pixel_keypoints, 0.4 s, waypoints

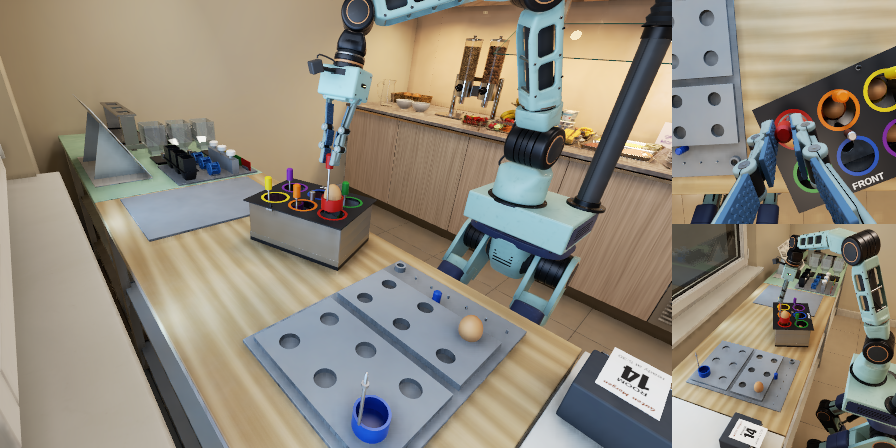R -12 -154 768, -20 94 28, -79 -32 52, 16. Base. Camera 491, 7 -89 -45

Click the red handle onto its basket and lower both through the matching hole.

R504351533496431537489427526
